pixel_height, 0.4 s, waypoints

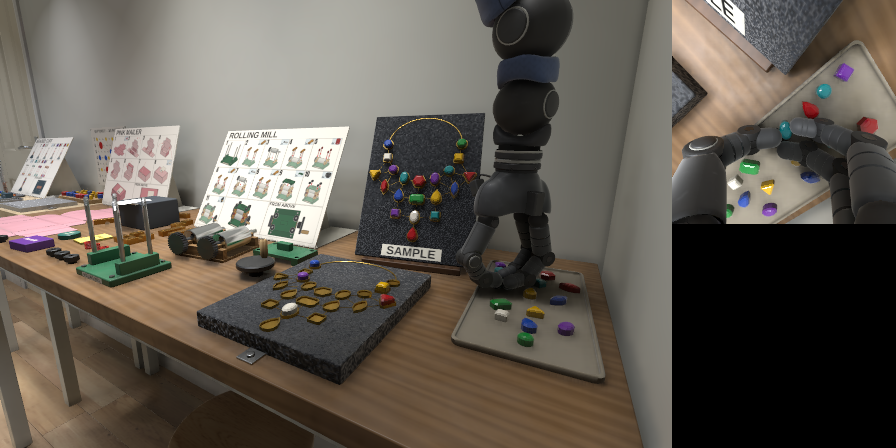R 253 217 508, -1 100 4, 97 0 26, 1, tips 0 -14 158, 15 16 161, -15 2 157. Base. Camera 228, 0 23 97, 100 1 0

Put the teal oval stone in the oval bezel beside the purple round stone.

R456265045499528500499t500505497i500492496m500500500
